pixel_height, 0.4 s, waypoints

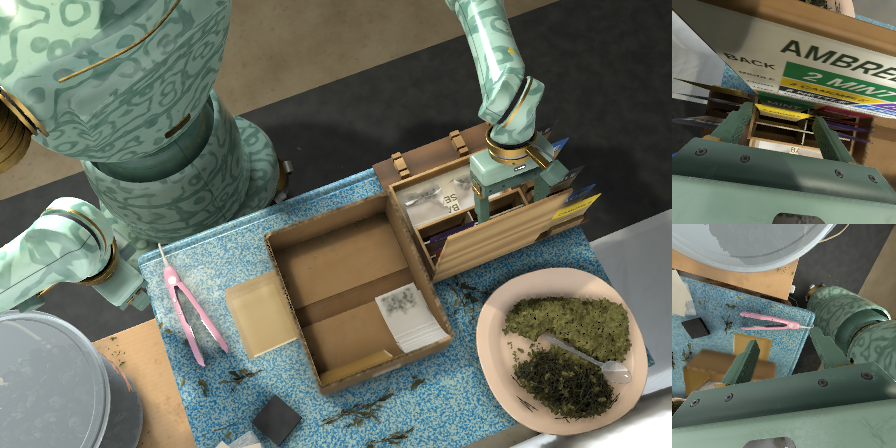R -312 934 255, -4 100 4, -77 -6 64, 72. L 253 1024 391, 16 89 -42, -93 0 -37, 85. Base. Camera 1147, -2 94 34, 100 2 0

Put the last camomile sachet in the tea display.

R119282214500500500500 L546189149496500499500 B500500500
